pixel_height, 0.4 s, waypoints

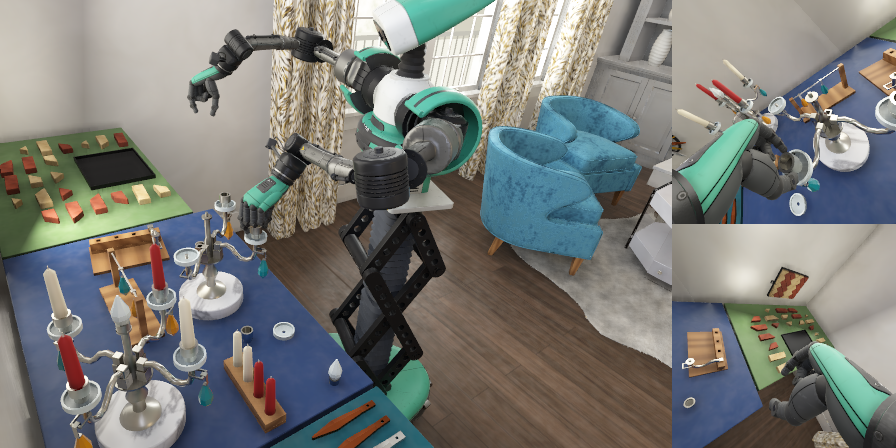R -347 475 1348, -1 100 -5, -96 0 29, 24, tips 15 20 124, 15 74 125, 6 44 74, -10 41 66, -22 40 59. L -141 625 973, -5 100 2, 77 2 63, 20, tips 15 -23 124, 15 -71 126, 6 -44 74, -10 -40 66, -21 -39 59. Base. Camera 891, 5 52 85, 100 -9 0

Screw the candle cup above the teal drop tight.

R203109415500500500499t500500500i500500500m500500499l501500499 L255226264501458499499t500500500i500500500m499501500l500500499 B500500500
